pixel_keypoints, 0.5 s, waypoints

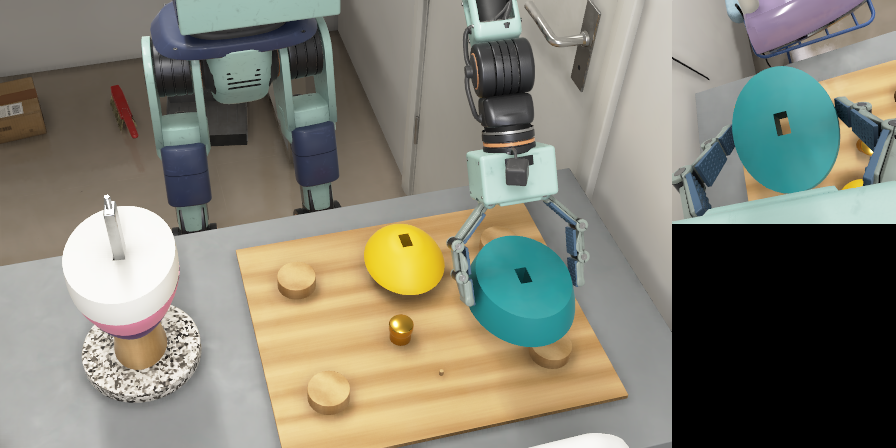R 235 85 1207, 13 97 20, -98 16 -15, 131. Base. Camera 1065, 0 -70 -71

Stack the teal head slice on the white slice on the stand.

R543363437610501437493525439 B500500500
